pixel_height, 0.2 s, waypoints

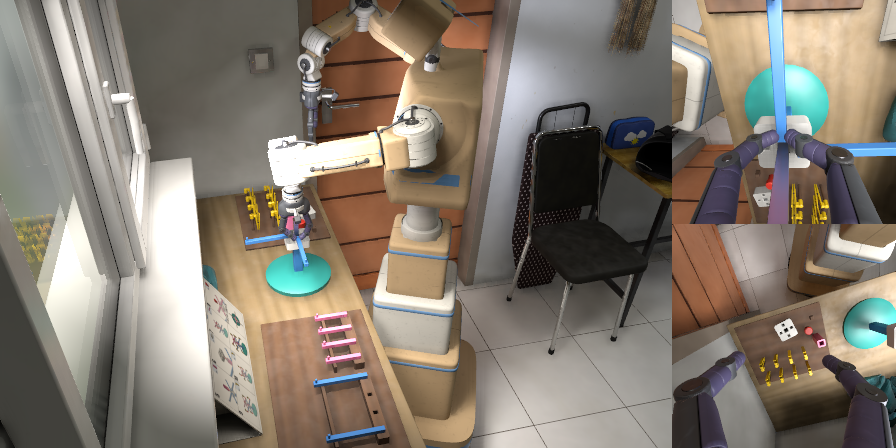R -83 828 1768, 0 100 -1, -9 -1 -100, 90, tips 0 -53 146, 0 53 147. L -125 1003 1395, 2 100 9, -97 4 -24, 5, tips 0 8 145, 0 -13 146. Base. Camera 1177, 0 57 82, 100 1 0

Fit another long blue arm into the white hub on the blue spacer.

R312129349500500500501t500500500i500500500 L296236174500500500495t500497499i500506498 B500500500
